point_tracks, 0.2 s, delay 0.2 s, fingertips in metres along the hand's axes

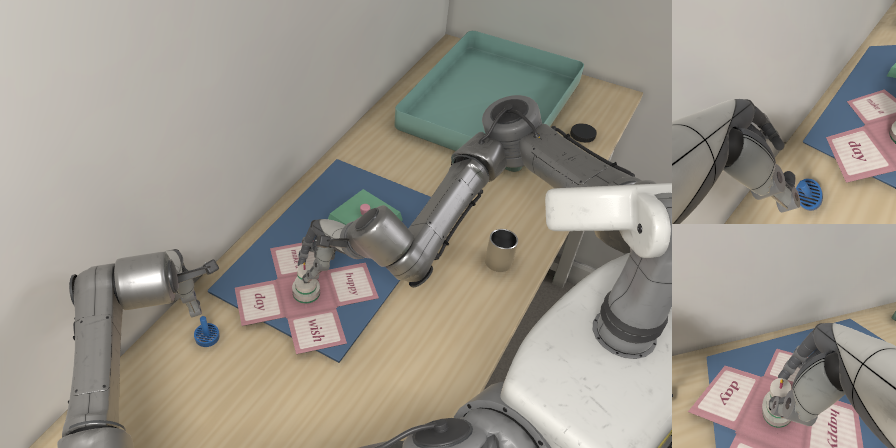R -59 82 1279, -46 70 55, -23 -69 69, 13, tips 15 29 134, 17 67 135, 7 49 68, -11 47 60. L -254 127 1203, 23 61 76, 41 65 -64, 19, tips 16 -26 122, 17 -75 123, 7 -47 81, -11 -43 72. Base. Camera 1850, -1 -70 -71
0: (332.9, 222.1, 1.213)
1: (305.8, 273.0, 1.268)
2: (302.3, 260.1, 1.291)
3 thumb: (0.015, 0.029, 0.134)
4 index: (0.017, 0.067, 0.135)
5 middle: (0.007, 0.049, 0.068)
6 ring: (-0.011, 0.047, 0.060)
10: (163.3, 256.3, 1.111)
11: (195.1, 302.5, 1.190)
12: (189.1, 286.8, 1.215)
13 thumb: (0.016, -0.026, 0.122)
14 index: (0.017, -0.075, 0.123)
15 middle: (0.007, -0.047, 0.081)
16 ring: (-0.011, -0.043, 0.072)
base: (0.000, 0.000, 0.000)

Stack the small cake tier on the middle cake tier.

0: (333.1, 228.0, 1.226)
1: (305.6, 275.6, 1.285)
2: (303.5, 267.9, 1.299)
3 thumb: (0.016, 0.039, 0.131)
4 index: (0.018, 0.057, 0.132)
5 middle: (0.007, 0.048, 0.068)
6 ring: (-0.011, 0.046, 0.060)
10: (163.5, 256.1, 1.111)
11: (195.2, 302.5, 1.190)
12: (189.1, 286.8, 1.215)
13 thumb: (0.015, -0.026, 0.122)
